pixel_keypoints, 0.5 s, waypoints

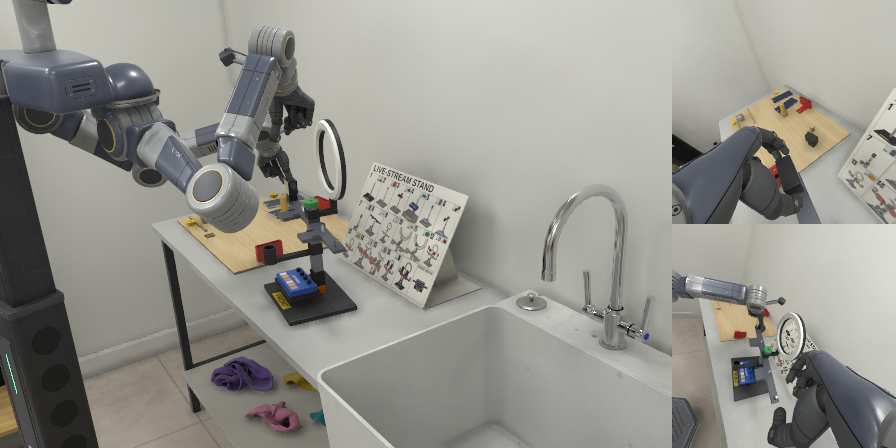R -108 -171 1409, -9 91 41, 33 -36 87, 23, tips 16 20 107, 17 74 107, 6 43 74, -10 40 66, -22 39 59. L -128 -117 1901, 39 82 41, 30 30 -90, 56, tips 15 -11 125, 24 -82 126, 6 -82 126, -10 -40 63, -21 -39 57. Base. Camera 828, -8 -93 -36

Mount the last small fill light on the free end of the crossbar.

R450287500443377502449371498t500500500i500500500m500500500r500500500l500500500 L427359488449420491443412487t499499500i500500500m500501500r500500503l501500501 B500500500
